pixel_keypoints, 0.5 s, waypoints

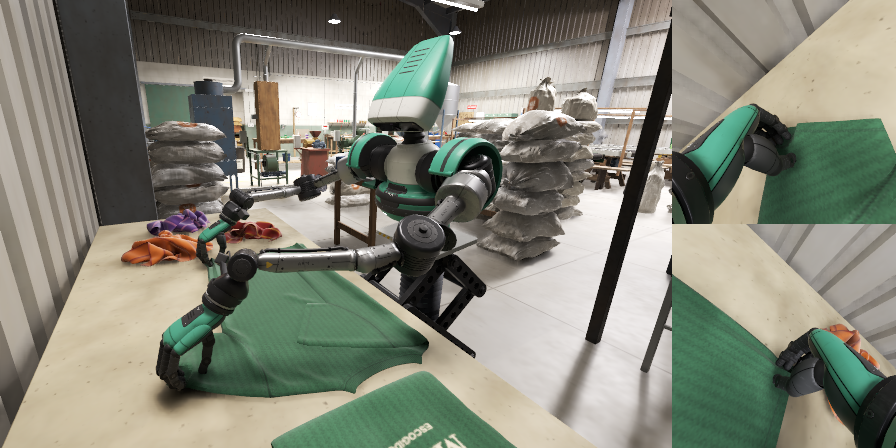R -396 122 1067, -2 96 29, -88 12 -46, 13, tips 15 32 125, 21 58 126, 4 61 125, -12 63 121, -28 63 109. L -264 266 599, -2 96 29, 87 -12 47, 22, tips 15 -27 125, 21 -64 126, 4 -64 125, -12 -65 122, -28 -67 109. Base. Camera 1268, 1 -96 -29

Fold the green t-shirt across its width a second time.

R377503505383554502376556508t500510499i500489499m500490500r500491500l501489500 L352637508367719500353725516t500491500i500511500m500510500r500510500l500510500 B500500500
